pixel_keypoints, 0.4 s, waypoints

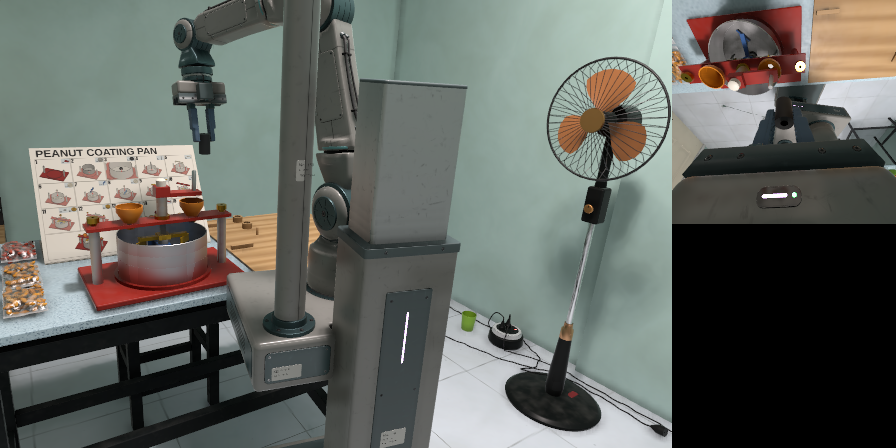R -305 -202 1112, 8 99 10, 81 -12 57, 25. Base. Camera 489, 7 -95 -29

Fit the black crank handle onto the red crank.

R350286494351366500360366488 B500500500
